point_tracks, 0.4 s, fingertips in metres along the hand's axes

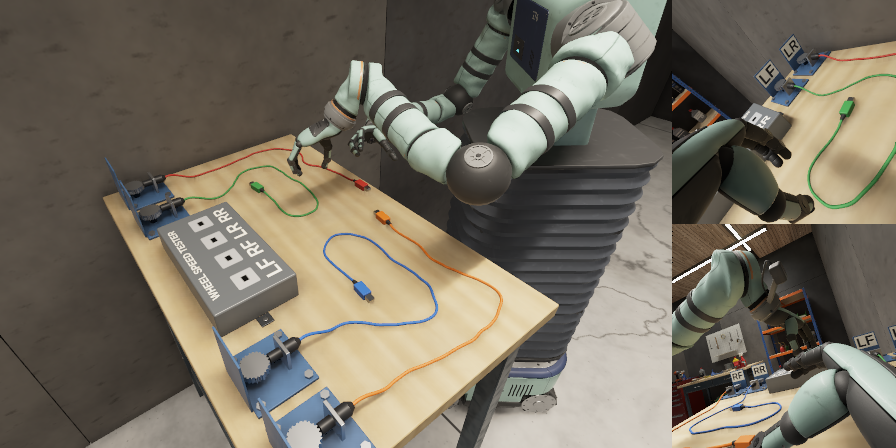R 94 -162 952, 27 76 -59, -86 -9 -50, 81, tips 13 -10 103, 18 89 104, 3 90 105. L -50 -121 871, -3 71 70, 95 -20 24, 43, tips 13 -13 105, 18 -68 106, 4 -69 105. Base. Camera 546, -3 -79 -61
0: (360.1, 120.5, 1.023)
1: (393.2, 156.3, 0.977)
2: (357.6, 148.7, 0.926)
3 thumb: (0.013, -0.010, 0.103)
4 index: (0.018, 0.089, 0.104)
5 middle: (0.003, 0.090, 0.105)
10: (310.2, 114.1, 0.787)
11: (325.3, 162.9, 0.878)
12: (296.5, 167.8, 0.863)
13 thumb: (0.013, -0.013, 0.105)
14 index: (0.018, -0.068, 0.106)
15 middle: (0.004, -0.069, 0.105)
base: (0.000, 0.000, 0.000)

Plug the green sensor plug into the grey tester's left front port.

0: (360.1, 120.7, 1.023)
1: (393.2, 156.5, 0.977)
2: (357.6, 148.9, 0.927)
10: (279.3, 120.3, 0.833)
11: (291.5, 161.9, 0.935)
12: (266.0, 169.7, 0.909)
13 thumb: (0.013, -0.011, 0.105)
14 index: (0.018, -0.067, 0.106)
15 middle: (0.004, -0.067, 0.105)
